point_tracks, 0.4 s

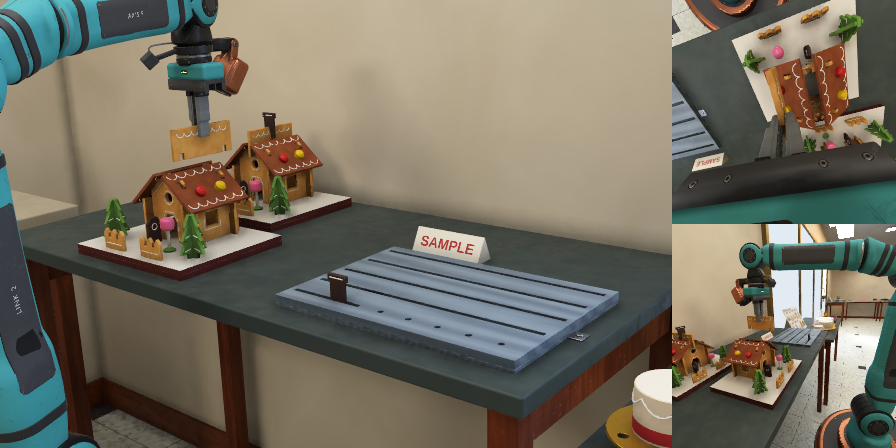R -247 -172 1598, 5 96 26, -71 -15 69, 7. Camera 474, -4 -96 -27
0: (193.5, 62.2, 1.567)
1: (204.2, 129.3, 1.589)
2: (195.4, 128.2, 1.608)

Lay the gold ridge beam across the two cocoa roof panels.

0: (177.0, 68.0, 1.613)
1: (187.9, 133.0, 1.636)
2: (178.2, 131.9, 1.654)
